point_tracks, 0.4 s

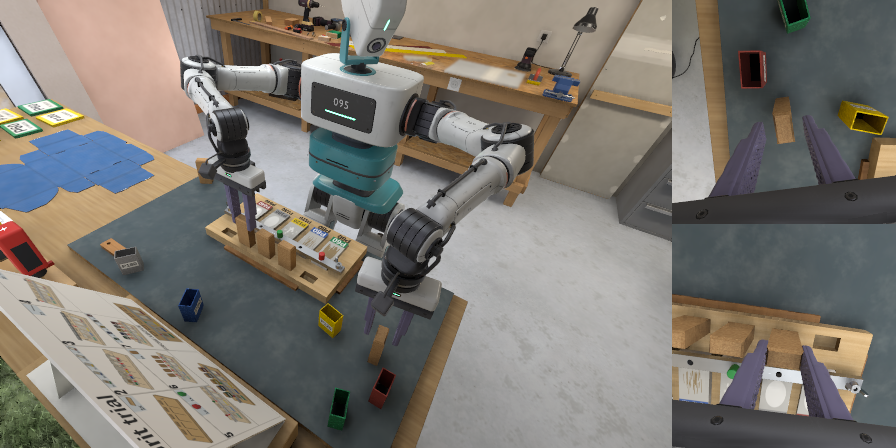R -234 -7 817, -7 75 66, -85 -40 36, 39. L 91 209 621, -8 75 66, -92 -30 24, 46. Base. Camera 1512, 8 -75 -65
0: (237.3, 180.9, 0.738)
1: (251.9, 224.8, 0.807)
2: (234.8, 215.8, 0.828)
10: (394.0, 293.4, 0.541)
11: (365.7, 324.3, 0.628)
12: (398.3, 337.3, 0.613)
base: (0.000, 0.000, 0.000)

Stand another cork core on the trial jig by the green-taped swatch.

0: (237.9, 184.4, 0.745)
1: (246.7, 224.6, 0.820)
2: (240.8, 221.5, 0.828)
10: (392.0, 300.0, 0.554)
11: (373.9, 333.3, 0.636)
12: (386.4, 338.3, 0.630)
